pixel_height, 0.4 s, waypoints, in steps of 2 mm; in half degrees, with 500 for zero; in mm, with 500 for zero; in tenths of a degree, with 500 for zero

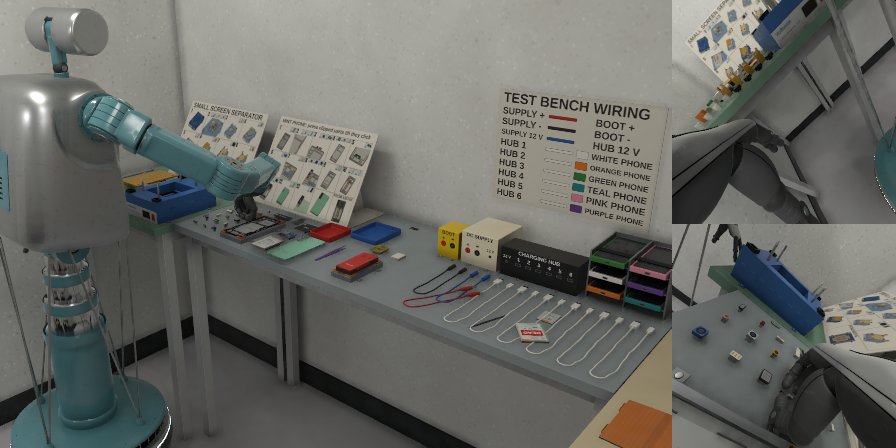R -287 747 1994, 0 100 0, -63 0 78, 3, tips 17 34 106, 18 60 108, 7 44 75. L -939 823 2010, 0 100 0, -67 0 -75, 96, tips 15 12 123, 21 -106 124, 4 -106 125. Base. Camera 1543, 0 36 93, 100 1 0

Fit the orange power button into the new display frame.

R245221397500500500501t500500500i500499500m500500500 B500500500
